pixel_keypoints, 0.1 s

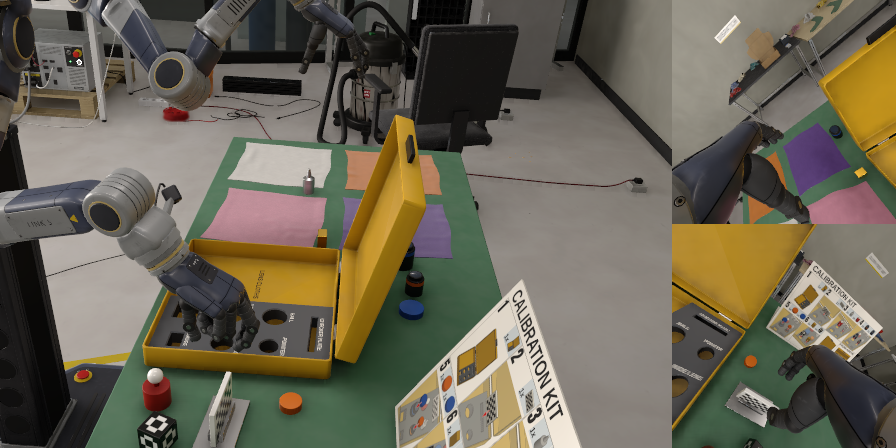R -165 157 916, -6 86 50, 99 11 -8, 48, tips 15 14 124, 23 77 126, 6 77 125, -10 40 66, -21 39 60. L -7 -309 1316, -6 86 50, -100 -7 1, 96, tips 15 12 123, 21 -106 124, 4 -106 125, -13 -107 122, -28 -104 102. Base. Camera 771, 6 -86 -50

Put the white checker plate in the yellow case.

R379591516361689515403699515t500504500i500498500m500498500l500500500 L499178500467267500524273500 B500500500
